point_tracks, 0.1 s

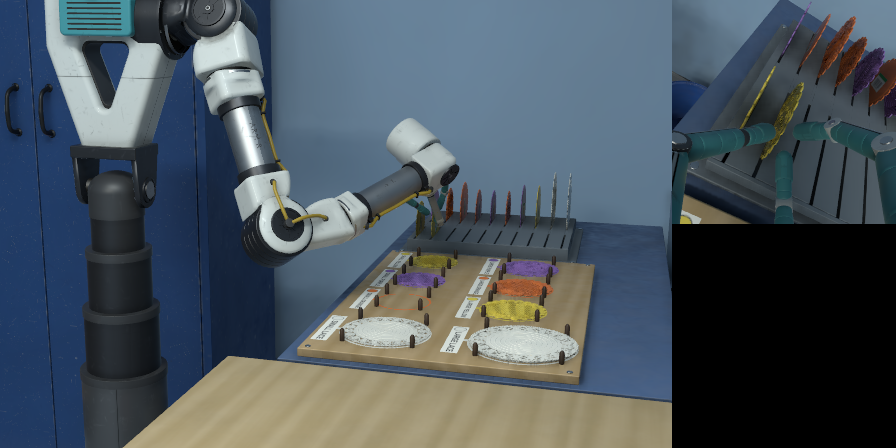R 208 -26 2082, 23 42 88, 96 6 -28, 18, tips 0 -15 200, 14 8 199, -14 8 199. Base. Camera 1300, 0 -98 -22
0: (424.5, 185.0, 1.977)
1: (423.9, 210.3, 2.088)
2: (441.7, 211.4, 2.077)
3: (0.000, -0.015, 0.200)
4: (0.014, 0.008, 0.199)
5: (-0.014, 0.008, 0.199)
base: (0.000, 0.000, 0.000)

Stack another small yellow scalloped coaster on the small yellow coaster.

0: (425.5, 188.5, 1.990)
1: (427.1, 213.6, 2.099)
2: (440.2, 214.4, 2.092)
3: (0.000, -0.009, 0.199)
4: (0.010, 0.006, 0.199)
5: (-0.010, 0.006, 0.199)
